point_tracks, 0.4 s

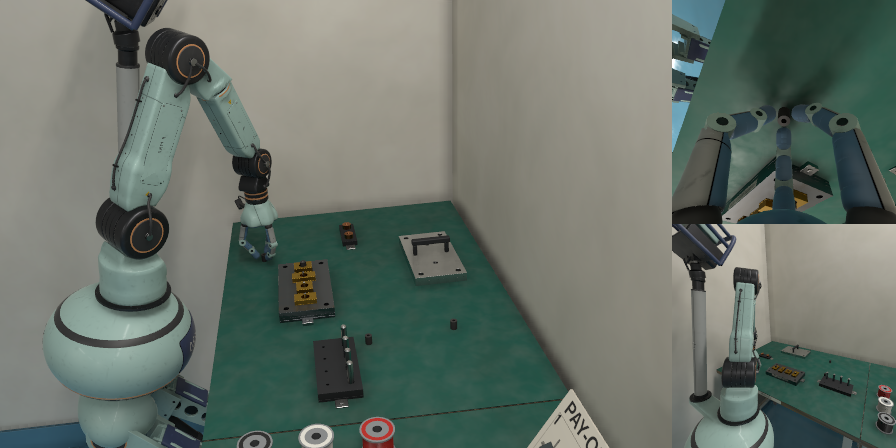R -189 75 1746, 7 91 42, 98 -14 14, 22, tips 0 -19 146, 16 9 146, -16 9 147. Base. Camera 817, -7 -90 -42
0: (257.3, 209.8, 1.696)
1: (254.9, 252.8, 1.743)
2: (270.7, 250.5, 1.749)
3: (0.000, -0.019, 0.146)
4: (0.016, 0.009, 0.146)
5: (-0.016, 0.009, 0.147)
base: (0.000, 0.000, 0.000)

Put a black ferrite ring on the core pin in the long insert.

0: (257.4, 210.2, 1.696)
1: (256.8, 252.9, 1.744)
2: (268.9, 251.1, 1.749)
3: (0.000, -0.015, 0.146)
4: (0.012, 0.007, 0.146)
5: (-0.011, 0.007, 0.147)
